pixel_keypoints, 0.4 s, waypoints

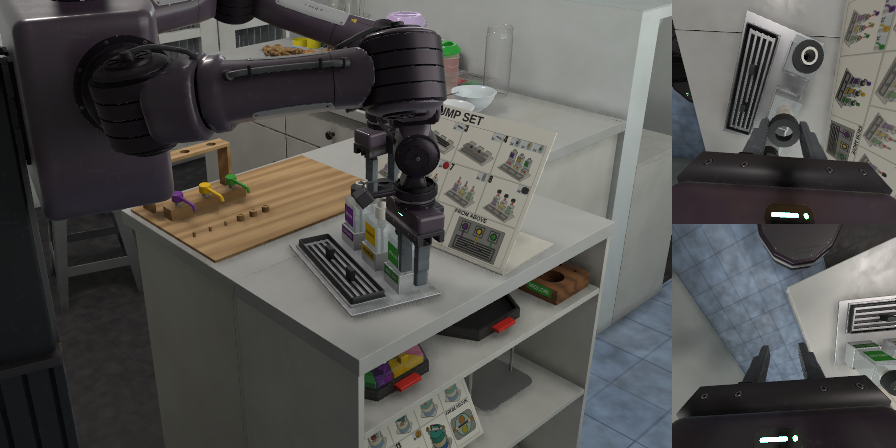R 124 76 1284, 2 90 43, -40 -39 83, 40. L 92 -78 1559, 1 90 43, 78 -28 56, 42. Base. Camera 783, -1 -90 -43

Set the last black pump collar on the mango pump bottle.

R577468500 L545374509554454507534463511
